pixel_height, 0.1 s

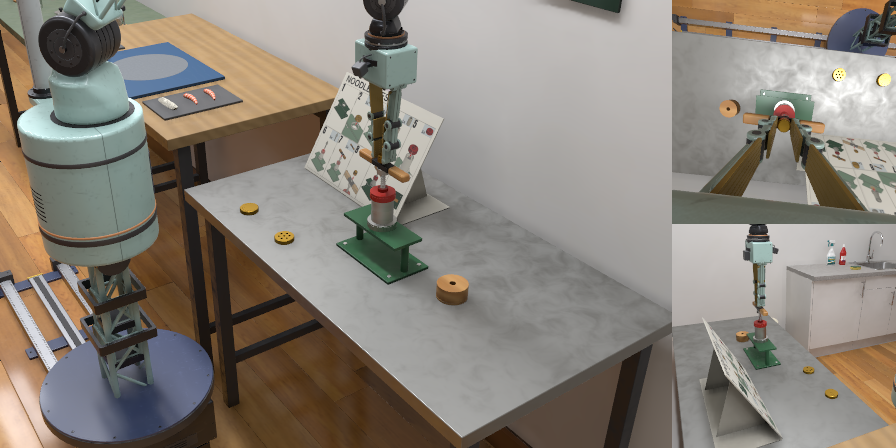R 101 748 1626, 0 100 -1, -54 1 84, 27. Camera 1030, 0 50 87, 100 1 0

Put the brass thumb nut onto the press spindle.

R383148283500542499481
